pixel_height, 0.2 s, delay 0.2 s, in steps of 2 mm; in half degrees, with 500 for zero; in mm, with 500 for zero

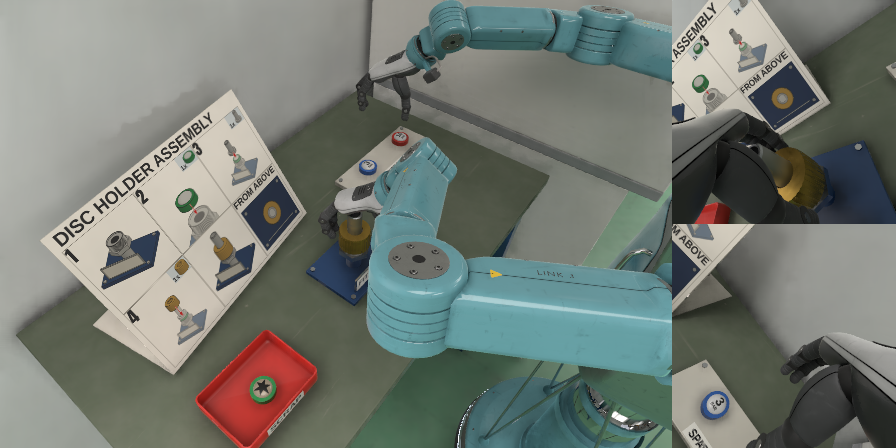R 101 595 859, 0 100 0, -91 0 42, 80, tips 15 0 125, 21 94 125, 4 94 125. L 35 659 564, 1 100 0, 96 0 -27, 68, tips 15 -5 124, 21 -88 125, 4 -89 126. Camera 1607, 0 75 66, 100 0 0

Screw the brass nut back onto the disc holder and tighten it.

R383108506500500500501t500500500i500500500m500501500 L370220477502500506501t500500500i500500500m499501500
